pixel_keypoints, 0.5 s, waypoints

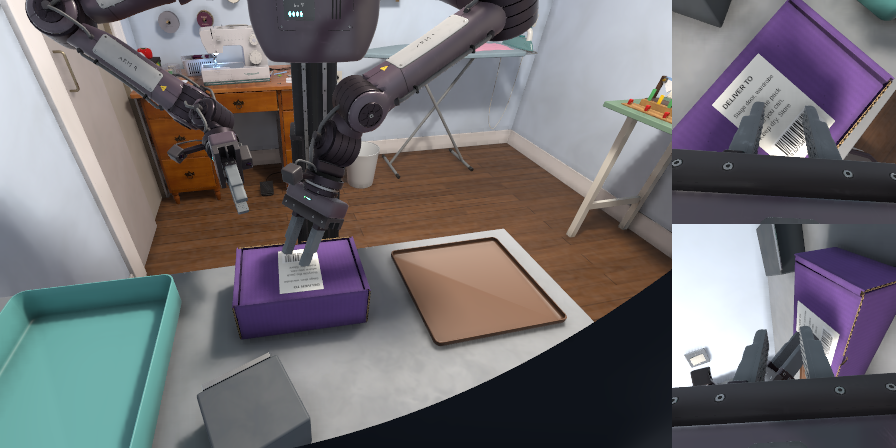R -174 -41 645, 38 84 -38, -15 46 87, 30. L -71 54 644, -35 91 22, -72 -41 56, 37. Base. Camera 1371, 1 -80 -60

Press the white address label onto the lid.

R361369446376439446380464481 L481461530451540527471560529 B500500500
